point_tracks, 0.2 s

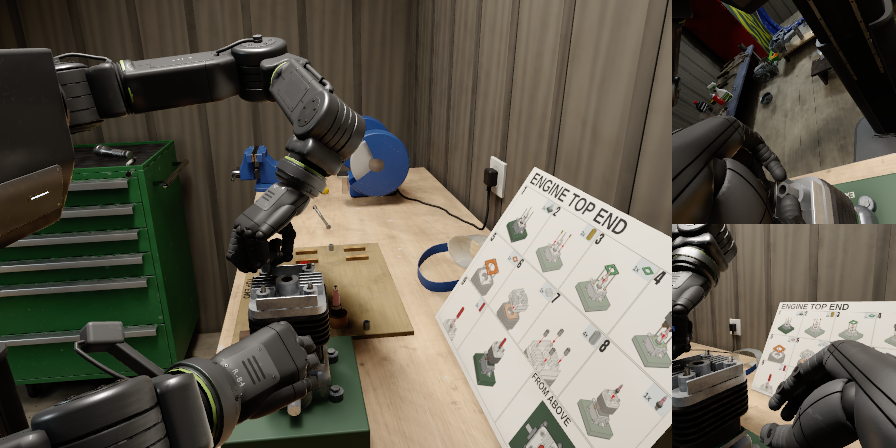R -63 130 476, -2 31 95, 85 -49 18, 11, tips 13 27 105, 18 51 105, 3 51 105, -10 52 102, -23 53 92. L -92 61 628, 3 93 35, 85 -21 48, 6, tips 14 -26 90, 15 -53 92, 6 -36 62, -8 -33 55, -18 -32 50. Base. Camera 462, -4 -94 -35
0: (253.5, 348.1, 0.362)
1: (256.6, 364.9, 0.473)
2: (284.2, 347.9, 0.479)
3: (0.013, 0.027, 0.105)
4: (0.018, 0.051, 0.105)
5: (0.003, 0.051, 0.105)
6: (-0.010, 0.052, 0.102)
7: (-0.023, 0.053, 0.092)
10: (255.4, 180.3, 0.585)
11: (273.2, 267.6, 0.634)
12: (254.2, 272.8, 0.621)
13: (0.014, -0.026, 0.090)
14: (0.015, -0.053, 0.092)
15: (0.006, -0.036, 0.062)
16: (-0.008, -0.033, 0.055)
17: (-0.018, -0.032, 0.050)
base: (0.000, 0.000, 0.000)

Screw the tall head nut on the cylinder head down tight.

0: (253.0, 347.6, 0.362)
1: (256.2, 364.6, 0.473)
2: (283.9, 347.7, 0.479)
4: (0.018, 0.051, 0.106)
6: (-0.010, 0.051, 0.102)
7: (-0.023, 0.054, 0.092)
10: (255.6, 180.8, 0.585)
11: (271.4, 266.6, 0.638)
12: (257.7, 274.7, 0.618)
16: (-0.008, -0.033, 0.054)
